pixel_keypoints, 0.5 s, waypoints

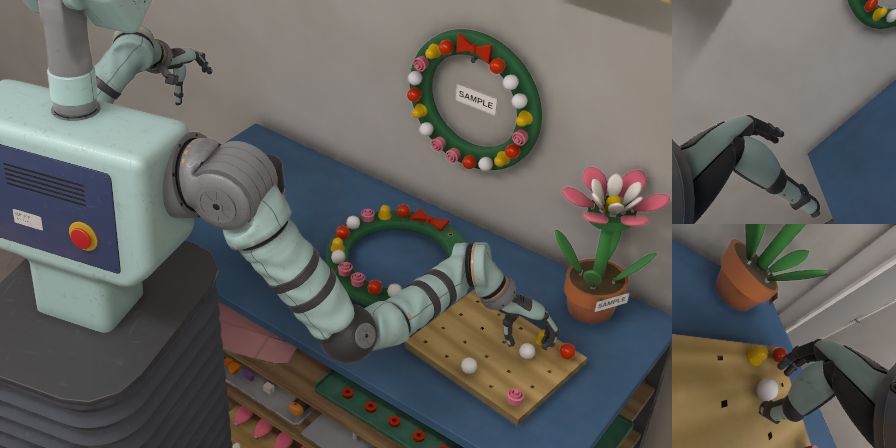R 346 211 1774, 9 84 54, 99 0 -17, 46, tips 13 10 104, 20 68 105, 5 69 105. L -293 -286 2027, 14 62 77, -53 71 -47, 81, tips 13 10 103, 18 -89 104, 3 -90 105. Base. Camera 2021, 0 -78 -63

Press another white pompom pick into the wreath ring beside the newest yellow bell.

R689604507674683506703684507t500508500i500491500m500491500 L342225500343315500371268500 B500500500
